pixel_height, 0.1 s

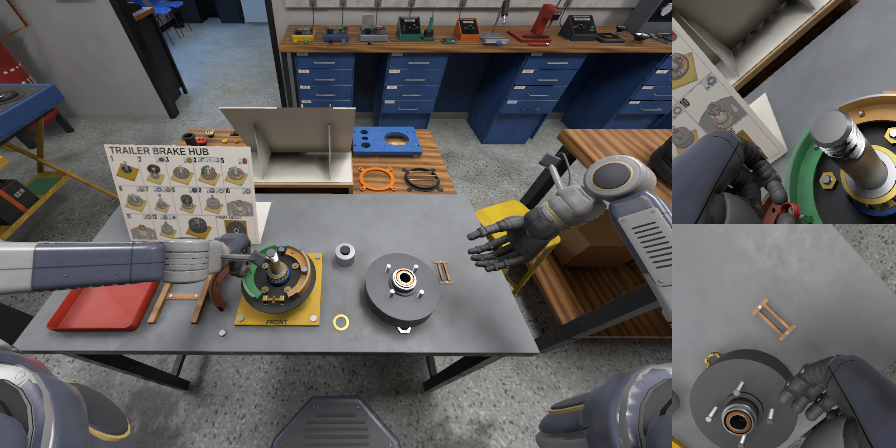R 299 452 320, -90 43 -5, 43 90 8, 64, tips 15 8 124, 21 86 126, 4 86 125, -12 86 122, -28 89 109. L -226 561 333, 0 100 0, 0 0 -100, 2, tips 18 -34 107, 18 -58 108, 6 -45 64, -10 -42 58, -22 -41 52. Base. Head 0 50. Camera 678, 0 77 64, 100 0 0

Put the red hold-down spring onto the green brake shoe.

R474244226500500500501t500500500m500500500r500500500l500500500 L245265115500500500498t500496498i500504498m500500500r500500500l501500501 B500500500
